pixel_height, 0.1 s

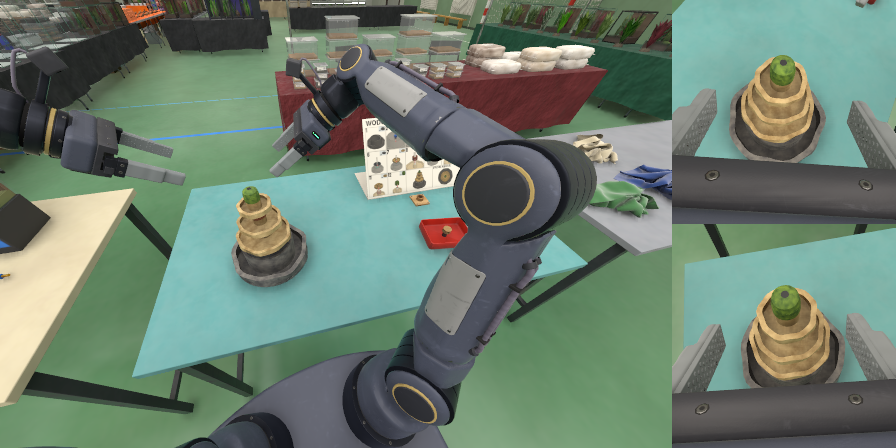R -124 255 435, -76 64 -11, -14 0 99, 92. L -300 222 356, 62 64 45, 59 0 -81, 100. Base. Head -21 47. Camera 605, 0 73 68, 100 0 0

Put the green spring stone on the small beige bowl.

R287144376500500500508 L169162384500500500500 B500500500
